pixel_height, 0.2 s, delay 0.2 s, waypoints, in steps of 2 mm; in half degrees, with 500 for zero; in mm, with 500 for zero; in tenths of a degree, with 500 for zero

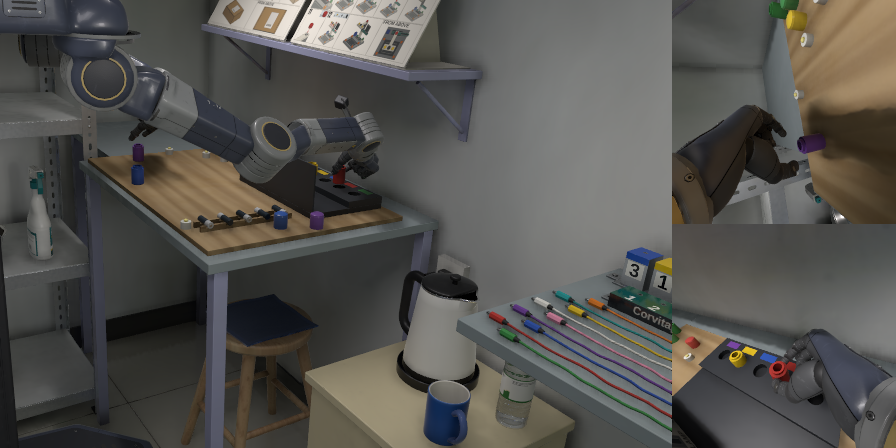R 49 440 1620, -51 70 49, 69 0 72, 13, tips 15 27 124, 15 66 125, 6 45 62, -10 43 56, -22 42 51. L -493 444 1827, -66 72 24, -34 0 -94, 28, tips 15 -17 124, 15 -76 126, 6 -44 74, -10 -40 66, -22 -40 59. Base. Camera 1368, 3 34 94, 100 -8 0

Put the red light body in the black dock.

R342169463499500499487t501511497i502489497m500500500r500500500l501499501 L138134462500500500501t500501500i500500500m500500500l501500500 B500500500
